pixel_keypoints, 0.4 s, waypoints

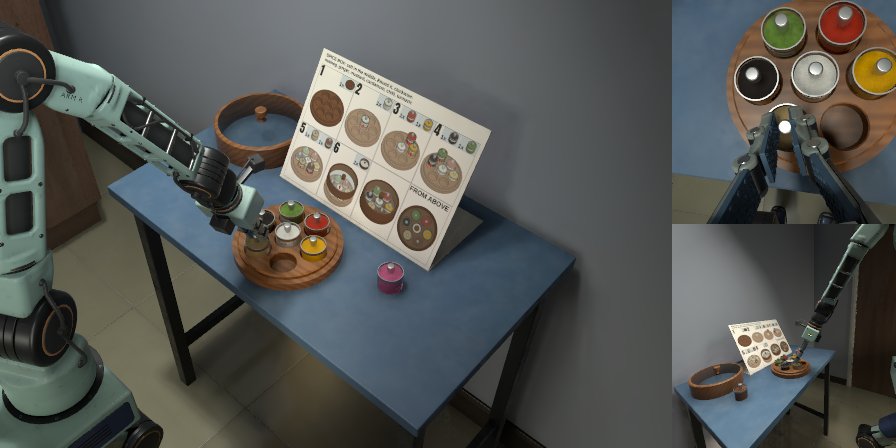R -155 14 1360, 18 34 92, 92 28 -28, 14. Base. Camera 1053, 0 -71 -71

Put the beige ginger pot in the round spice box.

R400476501407504503432516498
